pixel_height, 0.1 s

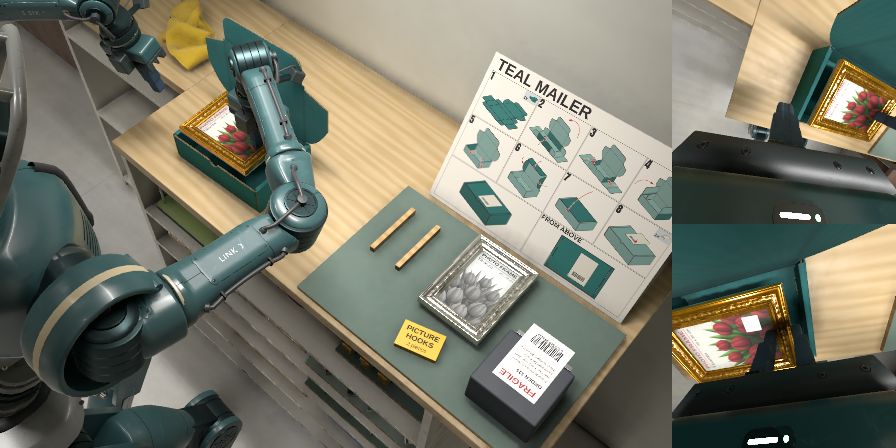R -148 1023 912, 1 100 0, 76 -1 -65, 24. L -361 985 1041, 26 96 5, 83 -20 -51, 0. Base. Camera 1124, -1 81 58, 100 1 0

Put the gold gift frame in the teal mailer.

R265150085500500501493 L156084139500500500501 B500500500
